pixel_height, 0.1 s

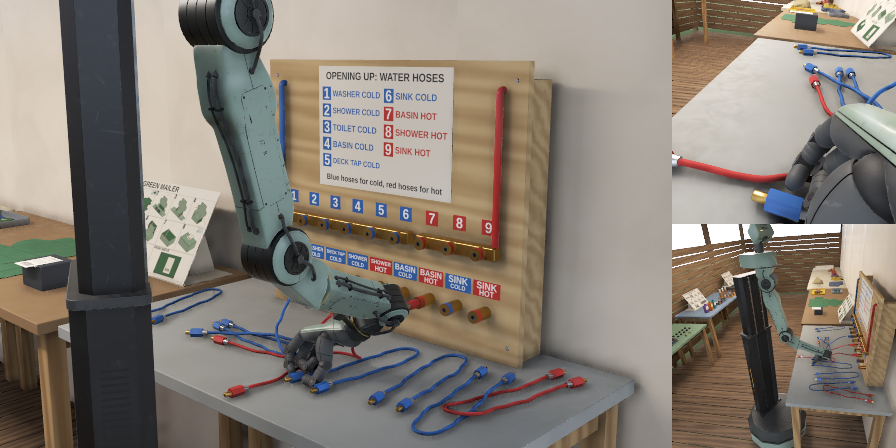R -85 681 1686, -46 86 -22, -57 -9 82, 19, tips 22 30 128, 23 83 131, 7 52 90, -13 48 80. Base. Camera 683, 0 20 98, 100 1 0

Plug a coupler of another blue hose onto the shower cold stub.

R296381000500500500501t500500500i500500500m500500499r500500500 B500500500
